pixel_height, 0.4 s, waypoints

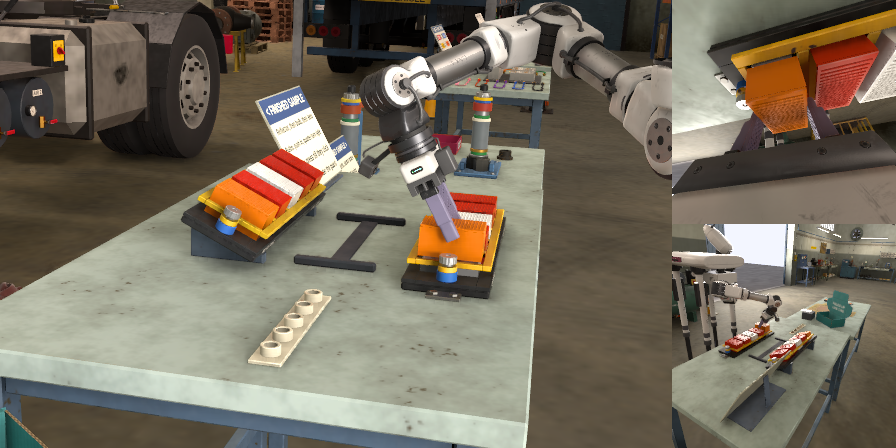R 189 343 1327, 48 87 -9, 22 -1 98, 57. Base. Camera 427, 1 25 97, 100 -4 0

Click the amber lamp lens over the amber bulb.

R450243057500500500490 B500500500
